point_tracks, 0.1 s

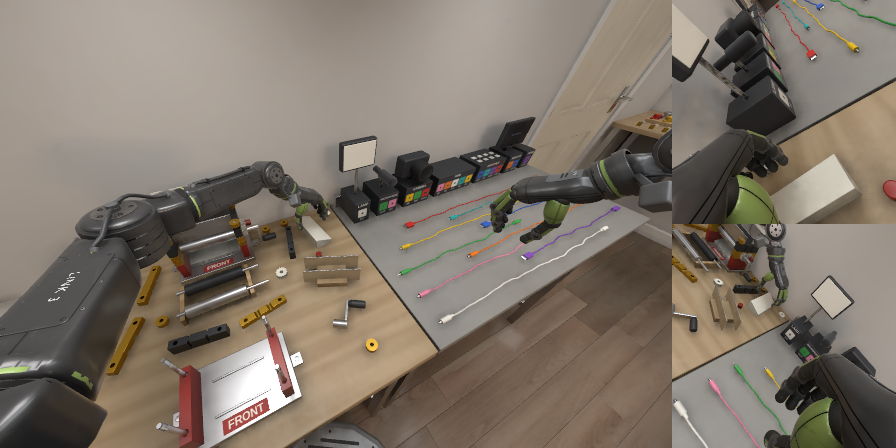R 340 13 446, 0 73 68, -71 -48 51, 30, tips 15 24 124, 21 69 125, 4 69 125, -12 69 122, -28 71 109. L -75 -10 736, 0 74 68, -81 39 -43, 68, tips 15 -6 125, 21 -88 126, 4 -89 125, -12 -89 122, -27 -87 110. Base. Camera 547, 0 -74 -67
0: (551.4, 175.5, 0.365)
1: (526.7, 236.5, 0.433)
2: (498.0, 223.8, 0.459)
3: (0.015, 0.024, 0.124)
4: (0.021, 0.069, 0.125)
5: (0.004, 0.069, 0.125)
6: (-0.012, 0.069, 0.122)
7: (-0.028, 0.071, 0.109)
10: (308.4, 188.2, 0.655)
11: (299.1, 225.5, 0.717)
12: (322.8, 214.7, 0.755)
13: (0.015, -0.006, 0.125)
14: (0.021, -0.088, 0.126)
15: (0.004, -0.089, 0.125)
16: (-0.012, -0.089, 0.122)
17: (-0.027, -0.087, 0.110)
base: (0.000, 0.000, 0.000)

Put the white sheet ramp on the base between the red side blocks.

0: (551.4, 175.4, 0.364)
1: (526.6, 236.5, 0.433)
2: (497.9, 223.8, 0.458)
10: (308.9, 188.6, 0.657)
11: (299.6, 225.6, 0.719)
12: (323.2, 214.8, 0.757)
13: (0.015, -0.005, 0.124)
17: (-0.028, -0.091, 0.108)
